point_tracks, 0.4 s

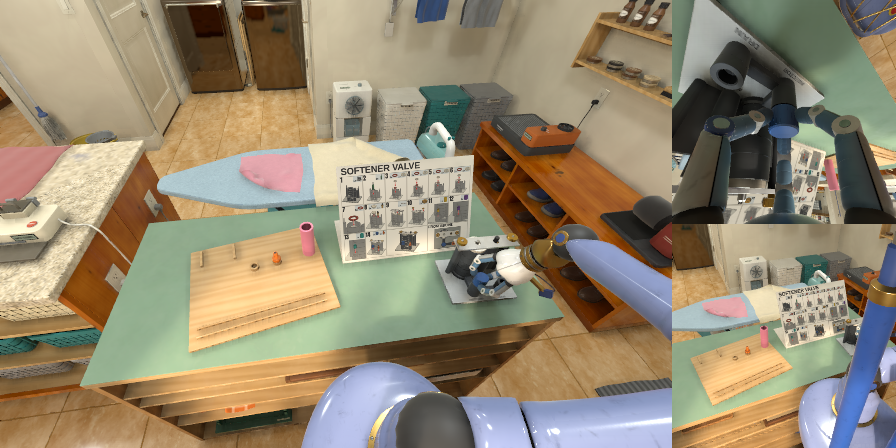R 395 148 785, -30 44 85, -92 10 -38, 30, tips 0 -23 146, 21 11 146, -20 12 146. Base. Camera 751, 0 -69 -72
0: (518.1, 263.3, 0.683)
1: (487.9, 276.2, 0.794)
2: (474.3, 279.3, 0.776)
3: (0.000, -0.023, 0.146)
4: (0.021, 0.011, 0.146)
5: (-0.020, 0.012, 0.146)
base: (0.000, 0.000, 0.000)

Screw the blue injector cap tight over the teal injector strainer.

0: (506.3, 269.8, 0.672)
1: (486.3, 281.7, 0.782)
2: (473.8, 275.8, 0.786)
3: (0.000, -0.009, 0.141)
4: (0.005, 0.003, 0.139)
5: (-0.006, 0.003, 0.139)
